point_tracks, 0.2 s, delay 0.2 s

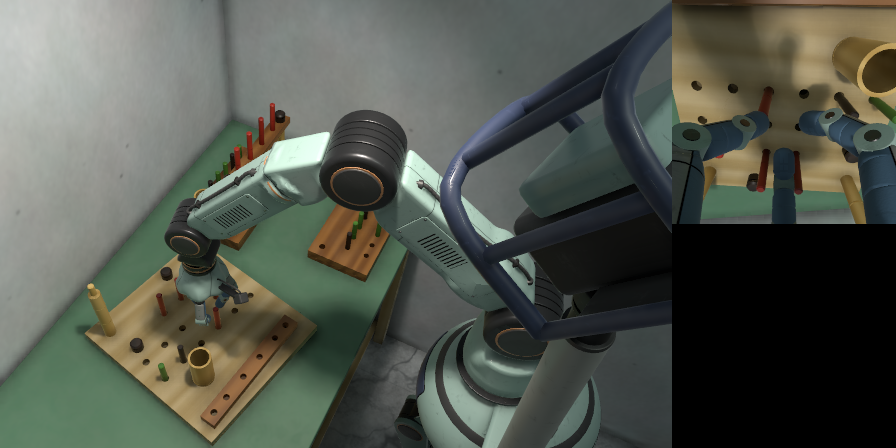R -248 161 1212, -6 61 79, -89 33 -32, 28, tips 0 -22 146, 19 11 146, -20 11 147. Camera 1207, 7 -62 -78
0: (200.5, 271.5, 1.117)
1: (219.1, 301.0, 1.219)
2: (195.3, 310.3, 1.204)
3: (0.000, -0.022, 0.146)
4: (0.019, 0.011, 0.146)
5: (-0.020, 0.011, 0.147)

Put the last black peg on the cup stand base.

0: (170.1, 303.9, 1.103)
1: (190.9, 330.9, 1.206)
2: (166.5, 341.1, 1.189)
